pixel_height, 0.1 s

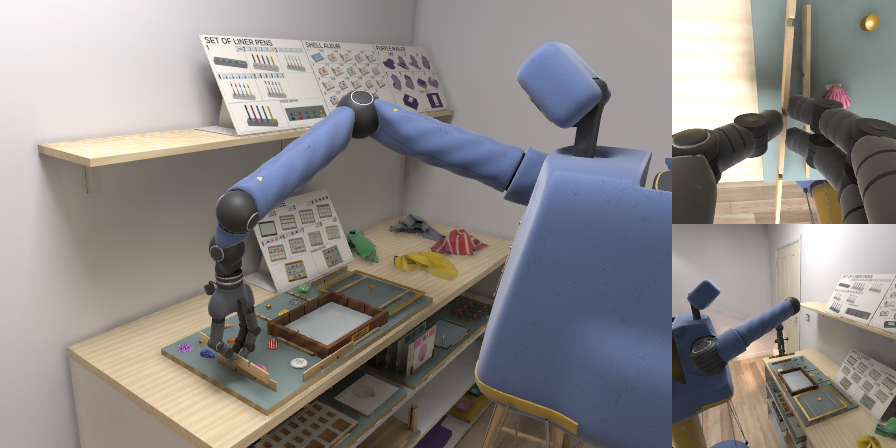R -214 675 1115, 3 100 4, 67 -6 74, 0, tips 0 -11 176, 15 10 178, -15 10 178. Base. Camera 772, 1 30 95, 100 -3 0

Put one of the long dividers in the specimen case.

R248340104499524499500t500512495i500490496m500490496 B500500500
